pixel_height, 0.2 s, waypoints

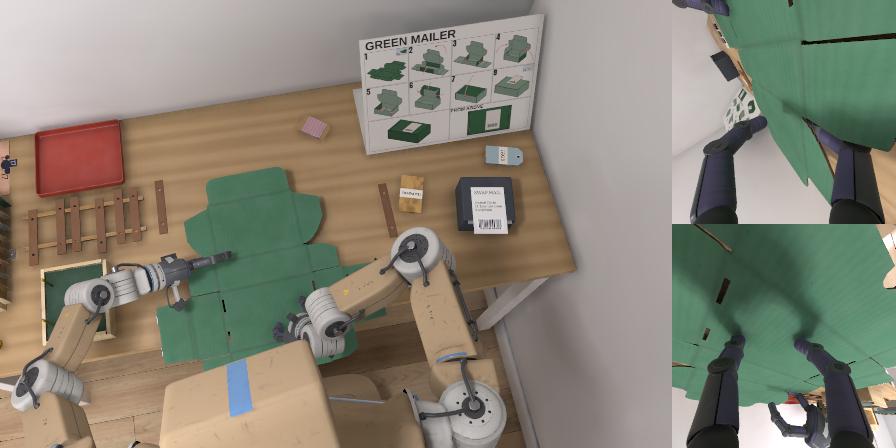R -108 1411 294, -37 87 34, -65 2 -76, 60, tips 0 -56 154, 0 20 150. L -259 1386 433, 78 46 43, -57 81 16, 41, tips 0 30 146, 0 -28 146. Base. Camera 1438, 0 94 35, 100 0 0

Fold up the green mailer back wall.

R285319025499500500447t500535500i500485492 L220255053500500500498t500498500i500499501 B501501500
